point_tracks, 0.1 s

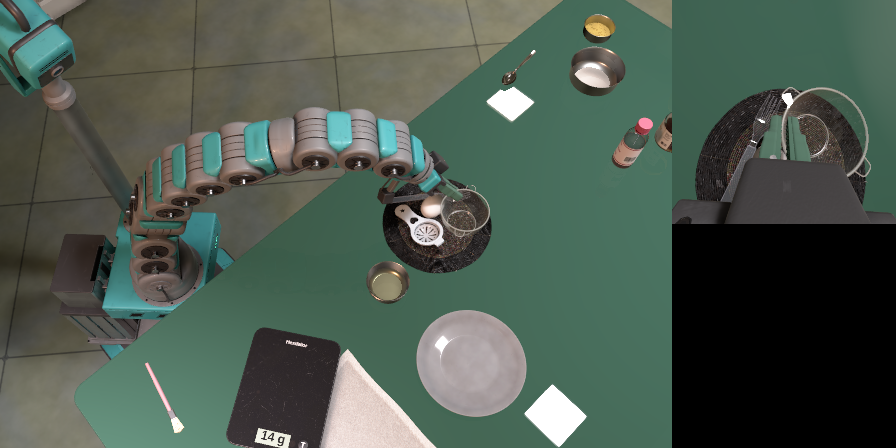R 241 -64 1308, 61 30 73, 35 73 -59, 5. Camera 1945, -4 -46 -89
0: (423.0, 170.8, 1.220)
1: (450.5, 187.5, 1.316)
2: (456.1, 196.0, 1.301)

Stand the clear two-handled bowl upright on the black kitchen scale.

0: (423.3, 169.1, 1.215)
1: (451.0, 185.8, 1.310)
2: (456.8, 194.6, 1.295)
